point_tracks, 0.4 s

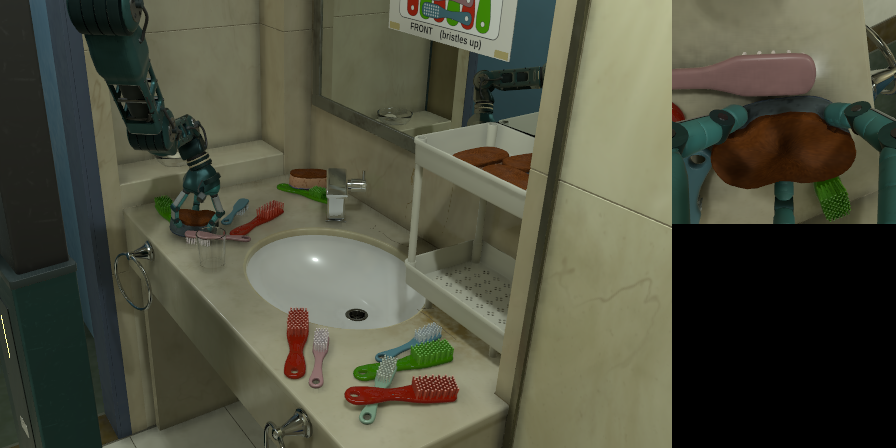R -367 -11 1863, -23 84 49, -91 -37 20, 75, tips 0 -43 152, 40 23 152, -41 24 152. Base. Camera 855, 3 -90 -43
0: (201.0, 178.7, 1.804)
1: (210.3, 225.4, 1.854)
2: (178.8, 212.0, 1.873)
3: (0.000, -0.043, 0.152)
4: (0.040, 0.023, 0.152)
5: (-0.041, 0.024, 0.152)
base: (0.000, 0.000, 0.000)

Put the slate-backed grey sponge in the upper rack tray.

0: (202.1, 165.8, 1.789)
1: (208.0, 211.9, 1.841)
2: (183.1, 201.3, 1.856)
3: (0.000, -0.036, 0.151)
4: (0.033, 0.018, 0.151)
5: (-0.032, 0.018, 0.151)
